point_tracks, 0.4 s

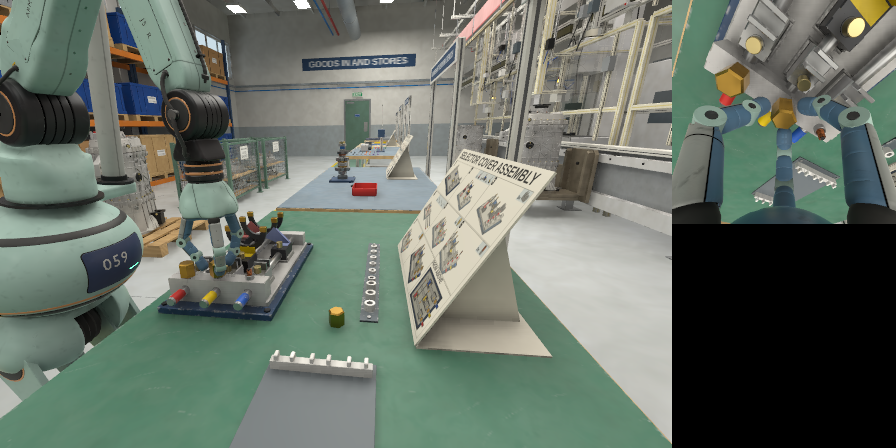R -215 70 566, 2 96 29, 100 -1 -2, 33, tips 0 -24 146, 21 12 146, -21 13 146. Base. Camera 1120, -2 -96 -29
0: (206.9, 196.6, 0.531)
1: (201.4, 262.0, 0.566)
2: (230.4, 261.8, 0.565)
3: (0.000, -0.024, 0.146)
4: (0.021, 0.012, 0.146)
5: (-0.021, 0.013, 0.146)
base: (0.000, 0.000, 0.000)

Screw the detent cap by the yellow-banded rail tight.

0: (207.4, 196.5, 0.531)
1: (201.8, 266.5, 0.547)
2: (229.4, 257.4, 0.584)
4: (0.021, 0.013, 0.146)
